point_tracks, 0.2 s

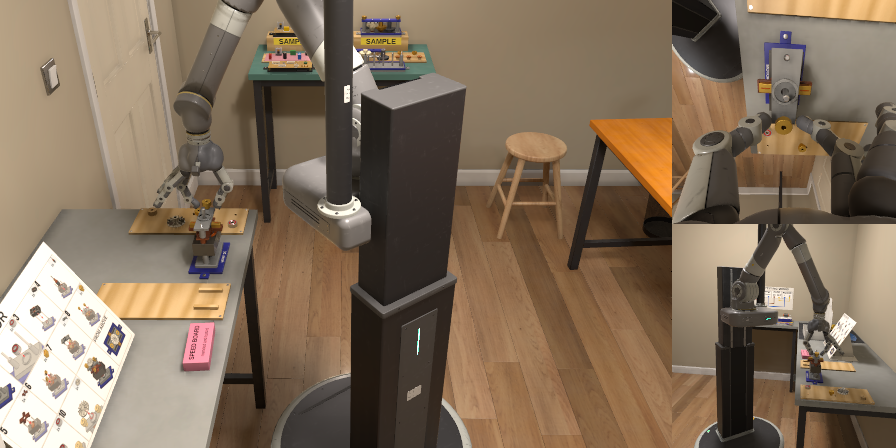R -343 -61 1738, -1 84 54, -100 -2 1, 34, tips 0 -30 176, 30 119 161, 0 27 178, -30 123 158. Base. Camera 1863, -1 -84 -54
0: (200.4, 159.1, 1.673)
1: (215.1, 200.0, 1.738)
2: (194.8, 199.7, 1.738)
3: (0.000, -0.030, 0.176)
4: (0.030, 0.119, 0.161)
5: (0.000, 0.027, 0.178)
6: (-0.030, 0.123, 0.158)
base: (0.000, 0.000, 0.000)

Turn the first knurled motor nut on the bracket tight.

0: (199.0, 160.9, 1.663)
1: (214.3, 201.9, 1.727)
2: (193.9, 201.7, 1.728)
4: (0.030, 0.124, 0.157)
6: (-0.030, 0.125, 0.157)
